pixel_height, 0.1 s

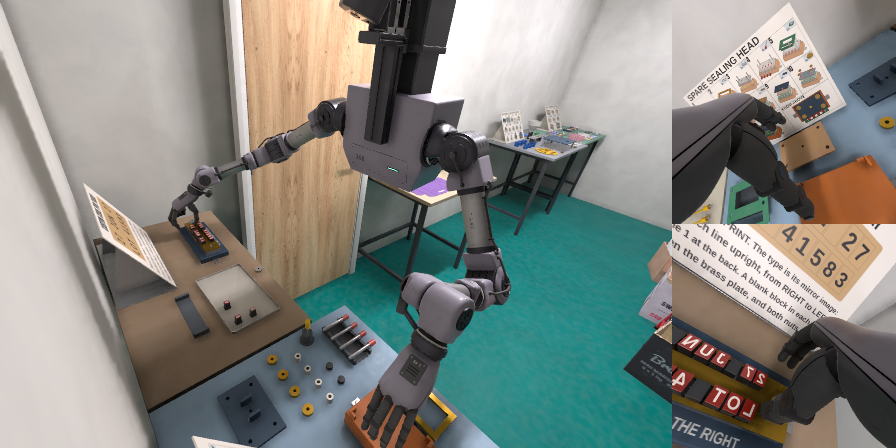R -576 735 1160, 1 100 0, -82 1 -57, 56, tips 17 9 124, 23 80 125, 5 79 125, -11 40 66, -27 38 59. L 149 597 345, 0 100 0, 69 0 72, 96, tips 15 12 123, 26 -105 124, 5 -106 125, -16 -106 122, -40 -102 103. Base. Camera 795, 4 51 86, 100 -8 0

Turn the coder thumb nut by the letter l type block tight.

R181222060500500501490t500511500i500500500m500500500r500500500l500500500 L388405198500500500500 B500500500
